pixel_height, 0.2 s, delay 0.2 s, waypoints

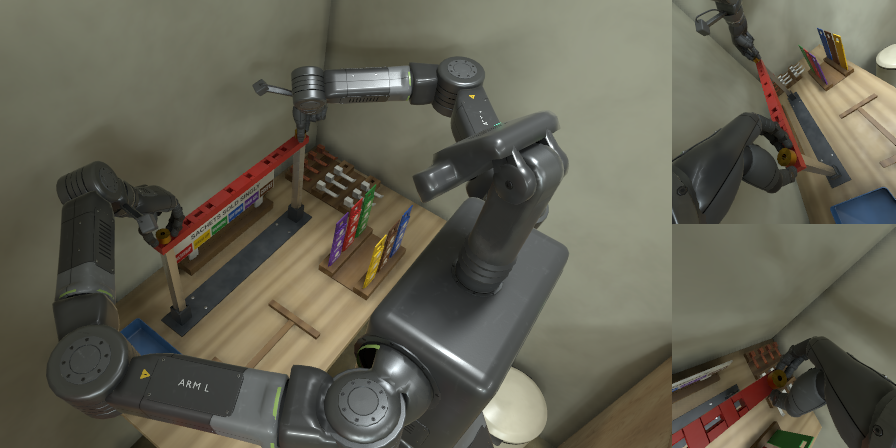R 10 809 1011, 1 100 0, 7 0 100, 27, tips 15 26 124, 24 70 126, 7 66 125, -10 43 56, -22 42 51. L -245 811 660, 0 100 -1, -56 -1 -83, 27, tips 14 -26 124, 24 -66 125, 7 -69 126, -10 -43 56, -22 -42 51. Base. Camera 1127, 8 74 66, 99 -11 0

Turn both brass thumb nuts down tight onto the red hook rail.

R301130317500417501504t500497500i500500499m500502500r500499505l501497504 L163233316501416500503t500502500i500497500m500499500r500501502l500501501 B500500500
